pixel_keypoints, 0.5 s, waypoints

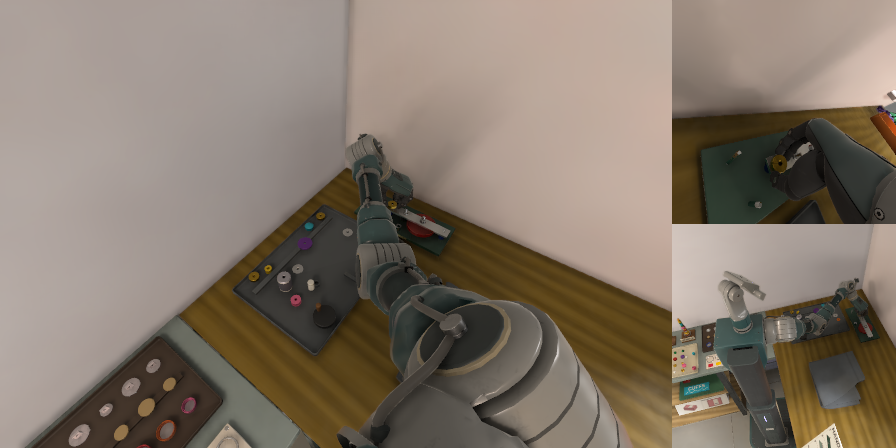R 170 -62 894, -1 66 75, 99 -8 9, 22, tips 16 26 124, 24 64 125, 6 63 126, -10 42 56, -22 42 51. Base. Head -46 48. Camera 683, 0 -67 -75

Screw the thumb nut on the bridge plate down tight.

R562420498550474485562461511t499496500i500508500m500509499r500499504l501498505 B500500500
